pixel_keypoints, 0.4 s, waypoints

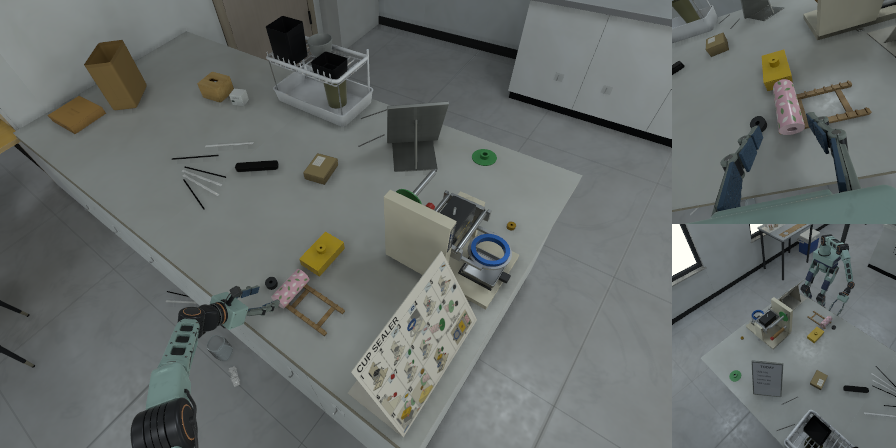R -229 233 1294, 53 -9 85, 79 42 -45, 78. Base. Camera 1243, -11 -61 -78

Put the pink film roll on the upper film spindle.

R416613534431589530453612530 B500500500
